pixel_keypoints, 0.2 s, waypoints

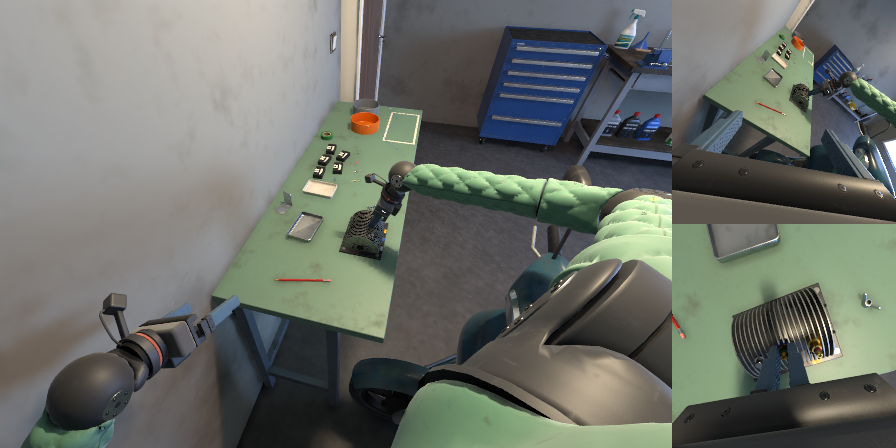R 123 -5 1047, -33 62 71, 37 -61 70, 12. L -238 153 588, 33 -27 91, 90 -22 -39, 110. Camera 798, 0 -72 -69

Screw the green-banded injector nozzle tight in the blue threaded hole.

R552459500535502497537491503 L317681501399615501347627501
